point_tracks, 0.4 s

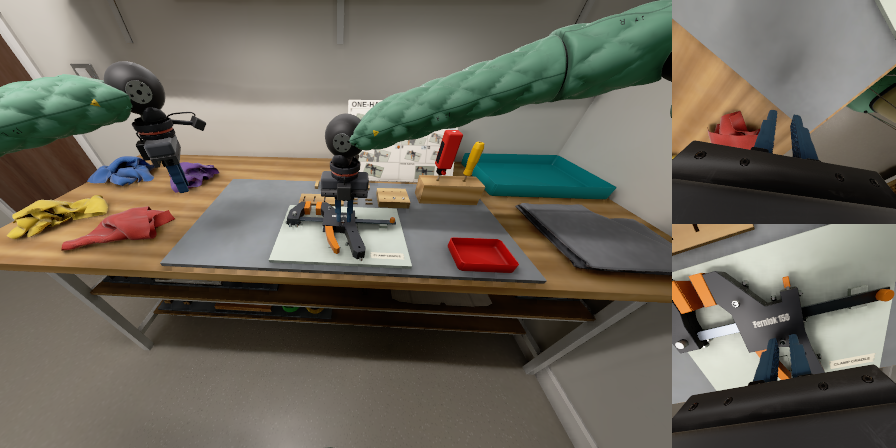R 21 -20 600, 0 79 62, 100 4 -5, 16. L -386 -98 563, 0 78 63, 45 56 -69, 21. Base. Head 3 38. Camera 435, 0 -78 -63
0: (343.9, 174.4, 0.526)
1: (336.1, 215.4, 0.601)
2: (349.6, 215.8, 0.599)
10: (158.1, 135.1, 0.488)
11: (181.5, 187.6, 0.549)
12: (181.9, 180.5, 0.577)
base: (0.000, 0.000, 0.000)
head: (0.055, 0.672)

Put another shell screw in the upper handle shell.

0: (366.3, 160.6, 0.555)
1: (355.3, 201.2, 0.630)
2: (370.0, 201.6, 0.628)
10: (158.2, 135.1, 0.487)
11: (181.5, 187.6, 0.549)
12: (181.8, 180.5, 0.577)
